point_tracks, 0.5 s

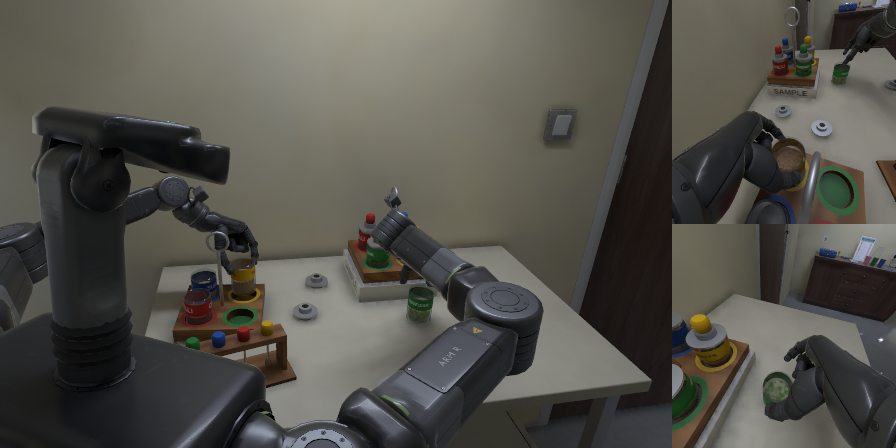R 195 121 1065, -8 61 78, 99 -3 13, 49, tips 15 3 124, 15 90 125, 6 43 74, -10 40 66, -21 39 59. L -215 91 1094, 30 95 6, -71 26 -65, 33, tips 15 -14 125, 15 -78 125, 6 -45 63, -10 -43 56, -22 -42 51. Base. Camera 649, 3 -91 -41
0: (435.9, 246.5, 0.971)
1: (407.3, 278.2, 1.061)
2: (437.4, 276.9, 1.070)
3: (0.015, 0.003, 0.124)
4: (0.015, 0.090, 0.125)
5: (0.006, 0.043, 0.074)
6: (-0.010, 0.040, 0.066)
7: (-0.021, 0.039, 0.059)
10: (224.6, 212.6, 1.087)
11: (231.2, 266.4, 1.076)
12: (250.7, 259.0, 1.111)
13: (0.015, -0.014, 0.125)
14: (0.015, -0.078, 0.125)
15: (0.006, -0.045, 0.063)
16: (-0.010, -0.043, 0.056)
17: (-0.022, -0.042, 0.051)
base: (0.000, 0.000, 0.000)

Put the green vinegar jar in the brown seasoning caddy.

0: (433.4, 263.9, 0.988)
1: (408.2, 293.6, 1.079)
2: (432.6, 292.4, 1.086)
3: (0.015, 0.011, 0.124)
4: (0.015, 0.082, 0.125)
5: (0.006, 0.043, 0.075)
10: (225.1, 222.7, 1.098)
11: (234.5, 274.9, 1.092)
12: (248.3, 269.5, 1.117)
13: (0.017, -0.036, 0.121)
14: (0.017, -0.056, 0.121)
16: (-0.011, -0.043, 0.056)
17: (-0.022, -0.042, 0.050)
